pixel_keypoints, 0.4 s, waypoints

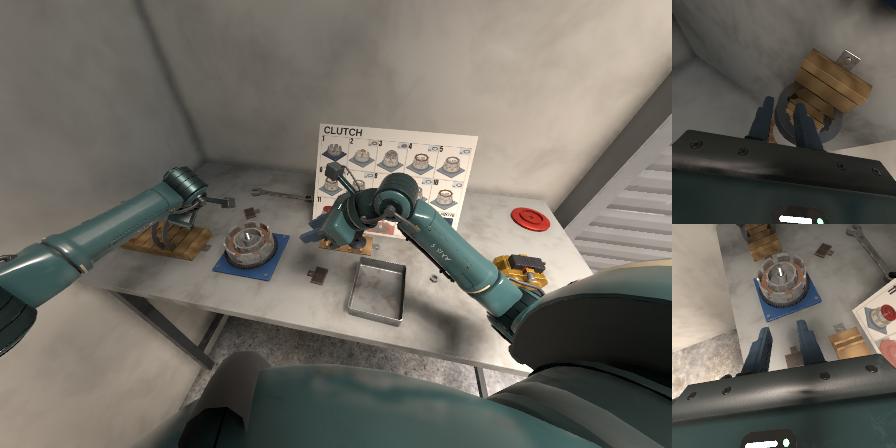R -53 15 514, -71 27 65, 36 -66 66, 33. L -392 -29 647, -48 21 85, -17 93 -32, 27. Base. Head -19 44. Camera 534, 0 -72 -69

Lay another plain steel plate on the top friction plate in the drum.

R516484500 L350469550350498544355476543 B500500500 E500500
